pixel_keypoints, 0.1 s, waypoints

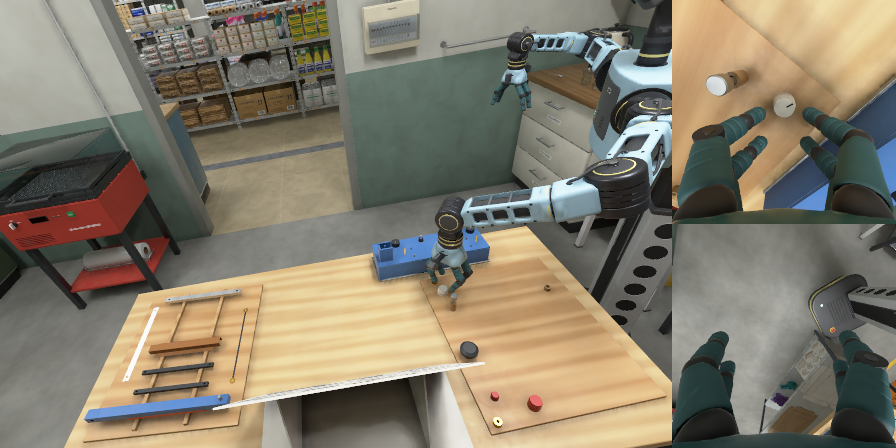R 704 -487 1370, 15 79 59, 57 42 -70, 112, tips 19 -66 131, 19 66 131, -19 66 131, -19 -66 131. L 307 152 938, 14 79 60, -69 -35 63, 37, tips 19 27 131, 19 -27 131, -19 -27 131, -19 27 131. Base. Camera 770, -14 -79 -60

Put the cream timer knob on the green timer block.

R677272500658315500688323500i500500500 L612541513601582510617594516i500500500m500500500r500500500 B500500500
